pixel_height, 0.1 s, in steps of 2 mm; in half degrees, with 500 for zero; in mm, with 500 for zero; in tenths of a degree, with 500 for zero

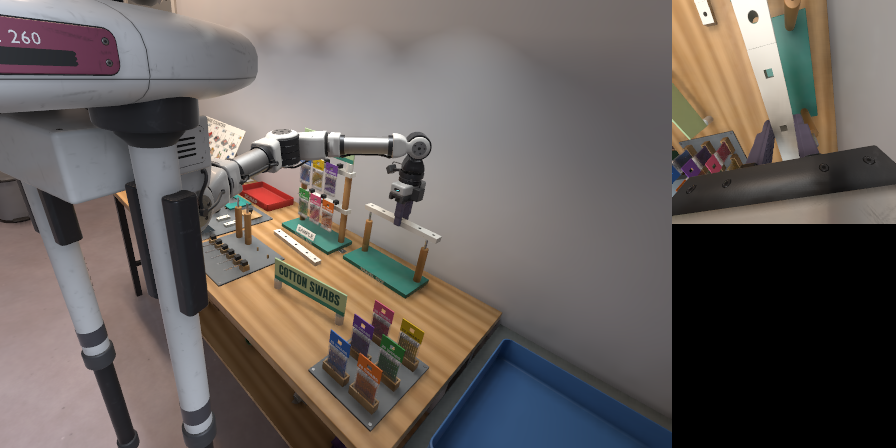R 237 409 877, -1 100 -1, 71 2 70, 27. Base. Camera 1404, 4 45 89, 100 -10 0

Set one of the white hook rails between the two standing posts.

R399216494500500500473 B500500500
